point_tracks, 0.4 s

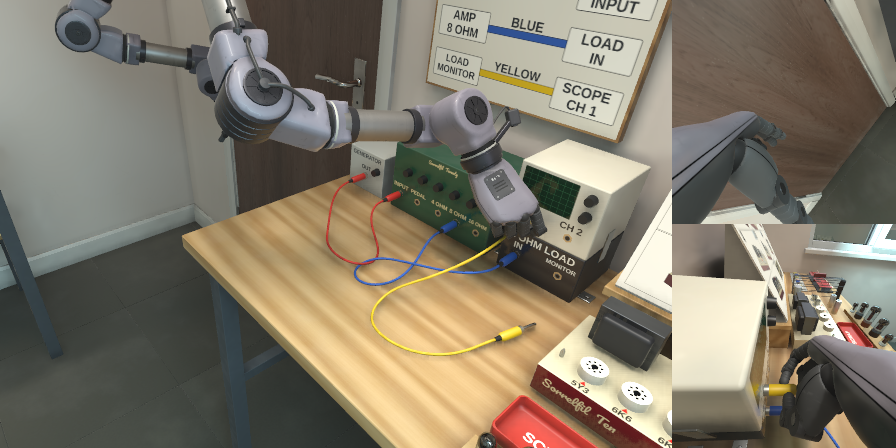R 311 8 817, 35 59 73, 35 64 -69, 0, tips 9 37 107, 22 57 110, 5 44 66, -12 42 58, -28 39 53. L -285 -262 1449, -28 66 70, -85 18 -50, 96, tips 15 12 123, 26 -105 124, 5 -106 125, -16 -106 122, -40 -102 103. Base. Camera 542, 3 -84 -54
0: (513.2, 181.5, 0.730)
1: (515.3, 224.2, 0.824)
2: (522.5, 231.9, 0.810)
3: (0.009, 0.037, 0.107)
4: (0.022, 0.057, 0.110)
5: (0.005, 0.044, 0.066)
6: (-0.012, 0.042, 0.058)
7: (-0.028, 0.039, 0.053)
10: (245.8, 102.4, 1.365)
11: (221.3, 137.5, 1.419)
12: (257.8, 134.1, 1.478)
13: (0.015, 0.012, 0.123)
14: (0.026, -0.105, 0.124)
15: (0.005, -0.106, 0.125)
16: (-0.016, -0.106, 0.122)
17: (-0.040, -0.102, 0.103)
base: (0.000, 0.000, 0.000)

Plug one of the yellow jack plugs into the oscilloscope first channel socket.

0: (513.6, 181.5, 0.730)
1: (512.9, 221.2, 0.830)
2: (525.6, 234.5, 0.806)
3: (0.016, 0.025, 0.109)
4: (0.023, 0.068, 0.109)
5: (0.005, 0.044, 0.074)
6: (-0.012, 0.040, 0.066)
7: (-0.027, 0.037, 0.059)
10: (245.8, 102.3, 1.365)
11: (221.3, 137.5, 1.420)
12: (257.9, 134.0, 1.478)
